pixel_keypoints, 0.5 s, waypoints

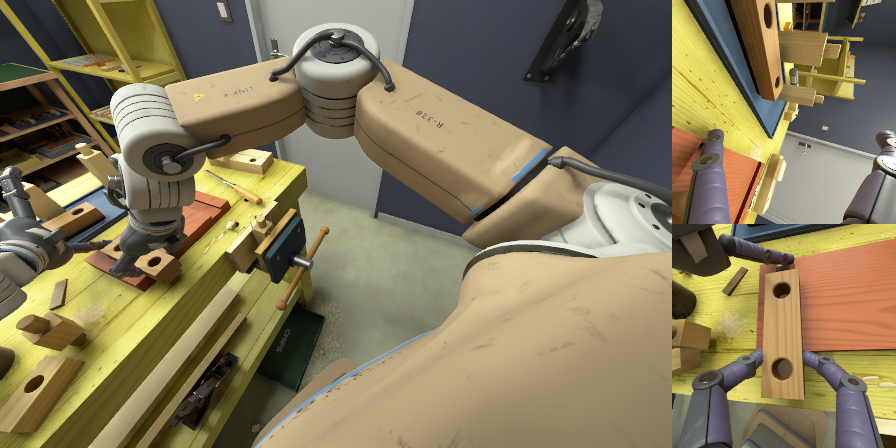R -352 72 431, -55 53 64, 40 -50 76, 39, tips 0 -28 145, 0 27 146. L -527 -16 451, -40 -43 81, -29 -78 -56, 126, tips 0 102 126, 0 -79 146. Base. Head -40 48. Camera 1322, 0 -67 -74

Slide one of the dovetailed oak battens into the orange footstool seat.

R314505512300562524324542497t500527491i500461482 L206535492214444511282531497t500500500i500467467 B500500499 E504500
